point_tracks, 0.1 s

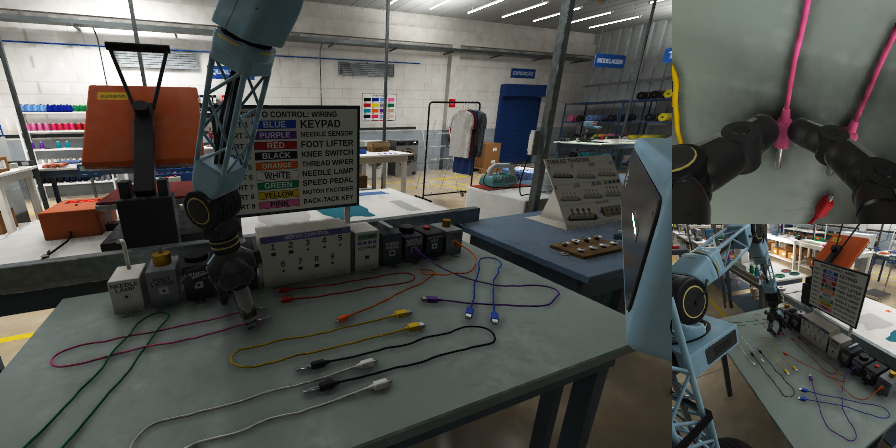R -207 214 752, 14 92 37, -49 -26 83, 5, tips 0 -16 175, 30 109 170, 0 13 176, -30 112 167. Camera 451, -1 -95 -30
0: (232.6, 270.7, 0.708)
1: (247.3, 318.3, 0.742)
2: (244.4, 312.8, 0.763)
3: (0.000, -0.016, 0.175)
4: (0.030, 0.109, 0.170)
5: (0.000, 0.013, 0.176)
6: (-0.030, 0.112, 0.167)

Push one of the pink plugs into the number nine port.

0: (232.7, 268.9, 0.707)
1: (247.0, 315.9, 0.743)
2: (244.7, 311.7, 0.760)
3: (0.000, 0.010, 0.162)
4: (0.030, 0.106, 0.171)
5: (0.000, -0.024, 0.155)
6: (-0.030, 0.104, 0.172)
